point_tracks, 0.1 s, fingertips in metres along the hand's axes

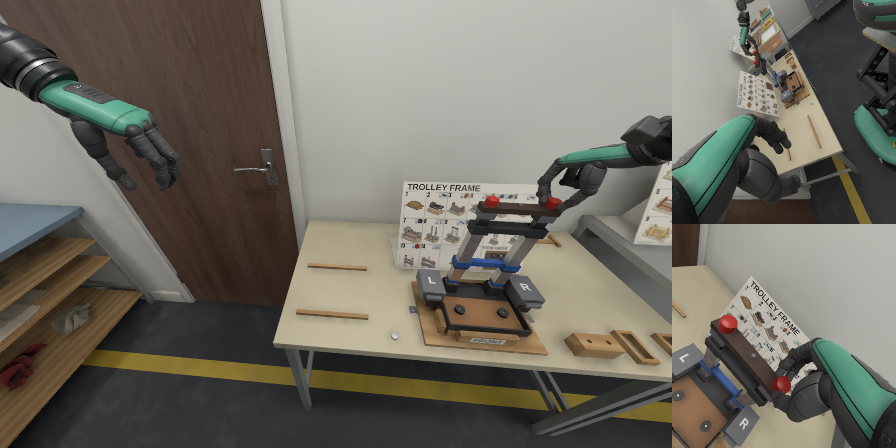R 454 -45 464, 0 79 61, -19 -60 78, 16, tips 15 33 123, 24 63 124, 6 65 124, -10 40 63, -21 40 57. L -299 -68 353, 1 78 62, -100 6 -6, 38, tips 15 -20 125, 24 -73 125, 7 -74 126, -10 -40 66, -21 -39 60. Base. Head 5 35. Camera 1375, -1 -79 -62
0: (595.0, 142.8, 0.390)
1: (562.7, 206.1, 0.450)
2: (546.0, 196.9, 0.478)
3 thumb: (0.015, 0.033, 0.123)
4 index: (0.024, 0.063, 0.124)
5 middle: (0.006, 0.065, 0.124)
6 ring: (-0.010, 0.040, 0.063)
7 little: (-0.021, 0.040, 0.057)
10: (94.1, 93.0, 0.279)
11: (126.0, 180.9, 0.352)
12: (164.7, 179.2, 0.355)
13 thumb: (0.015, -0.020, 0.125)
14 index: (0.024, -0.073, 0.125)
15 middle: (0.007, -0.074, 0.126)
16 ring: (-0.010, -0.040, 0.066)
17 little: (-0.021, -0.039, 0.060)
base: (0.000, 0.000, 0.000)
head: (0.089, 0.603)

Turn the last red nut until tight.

0: (593.6, 141.8, 0.391)
1: (554.9, 202.9, 0.457)
2: (550.5, 197.8, 0.473)
3 thumb: (0.017, 0.050, 0.117)
4 index: (0.022, 0.053, 0.122)
5 middle: (0.006, 0.054, 0.120)
6 ring: (-0.010, 0.040, 0.061)
7 little: (-0.020, 0.040, 0.055)
10: (95.0, 93.5, 0.281)
11: (126.6, 180.9, 0.353)
12: (165.1, 179.2, 0.357)
16 ring: (-0.010, -0.040, 0.065)
